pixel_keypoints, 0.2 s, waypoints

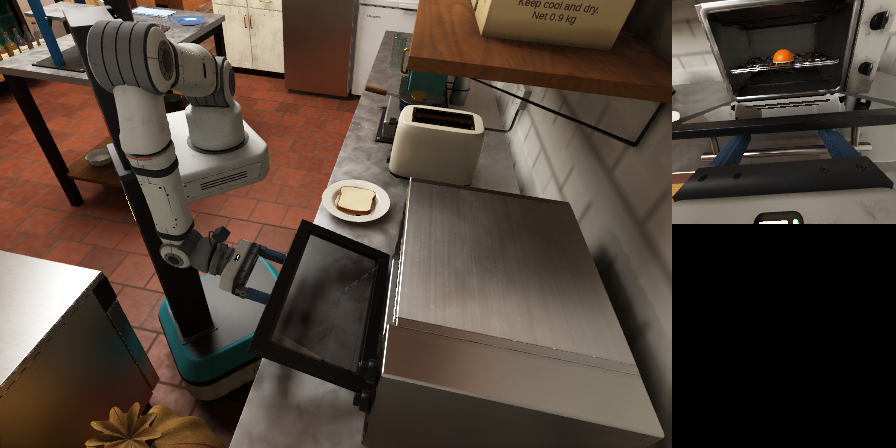R -109 121 809, 94 33 6, -18 65 -74, 96. Camera 1525, 5 -74 -67

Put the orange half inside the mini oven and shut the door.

R399526439461532458447596453
